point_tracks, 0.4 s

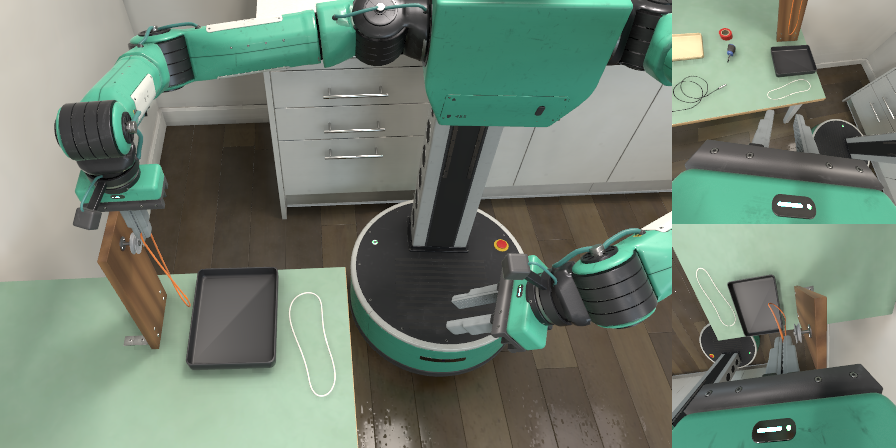R -299 7 876, 1 60 80, -100 5 -3, 0. L 170 123 777, -66 26 70, 30 -77 56, 30. Camera 1021, 0 -60 -80
0: (116.6, 176.0, 0.780)
1: (147.8, 227.1, 0.876)
2: (134.4, 227.8, 0.876)
10: (539.6, 298.7, 0.693)
11: (462.5, 297.5, 0.791)
12: (455.9, 328.9, 0.763)

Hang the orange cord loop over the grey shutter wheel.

0: (102.4, 178.9, 0.783)
1: (134.3, 229.5, 0.880)
2: (121.3, 230.1, 0.879)
10: (539.7, 298.9, 0.693)
11: (462.6, 297.7, 0.791)
12: (456.0, 329.0, 0.763)
